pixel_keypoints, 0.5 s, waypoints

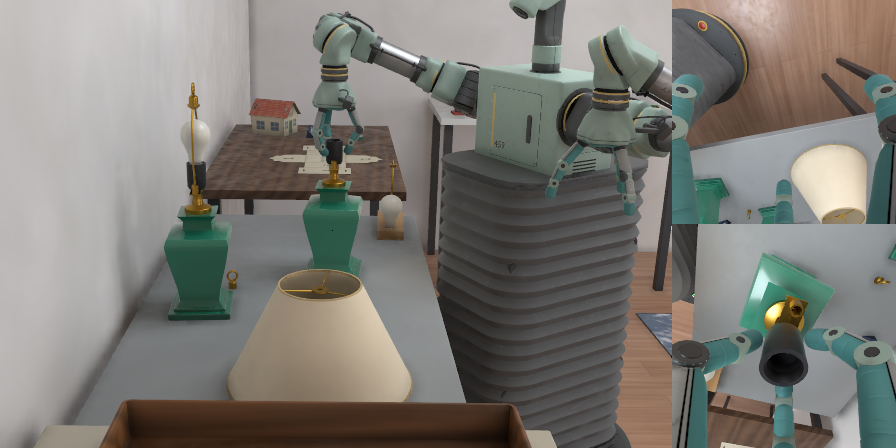R -5 -170 1882, -1 95 30, -98 -7 18, 44, tips 0 -30 146, 26 15 146, -26 15 146. L 454 -51 1451, -1 95 30, 29 29 -91, 142, tips 0 82 147, 71 -41 147, -71 -41 147. Base. Camera 1421, 1 -95 -30

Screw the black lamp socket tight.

R497305500508383509486386491t500504501i498499500m506497500 L769352500 B500500500
